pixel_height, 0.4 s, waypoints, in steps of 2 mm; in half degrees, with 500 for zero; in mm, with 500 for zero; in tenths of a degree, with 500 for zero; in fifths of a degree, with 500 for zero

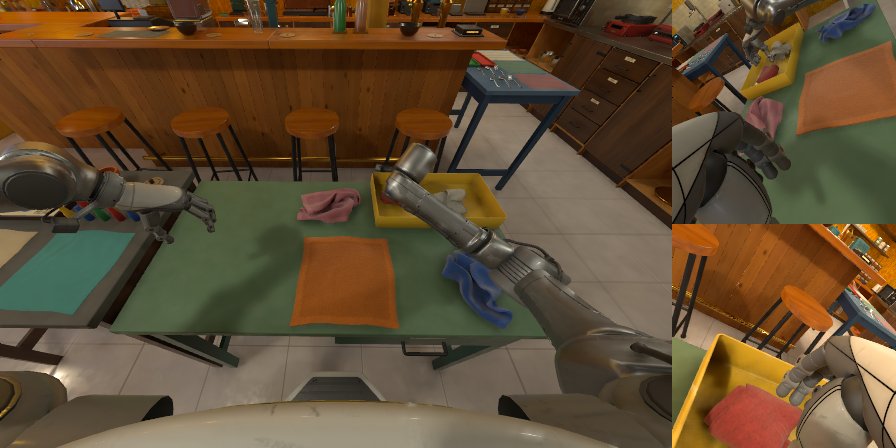R 222 511 591, 4 99 11, 32 -12 94, 63, tips 12 11 134, 25 90 136, 7 91 135, -12 91 131. L -340 413 319, 0 100 0, -86 0 -50, 71, tips 12 -8 134, 25 -94 136, 6 -95 135, -12 -95 131. Base. Head 0 50. Camera 1415, 0 77 64, 100 0 0

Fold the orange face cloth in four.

R402184467495493502503t500499499i500502499m500502500r500502500 L188231501500500500501t500500500i500500500m500500500r500500500 B500500500
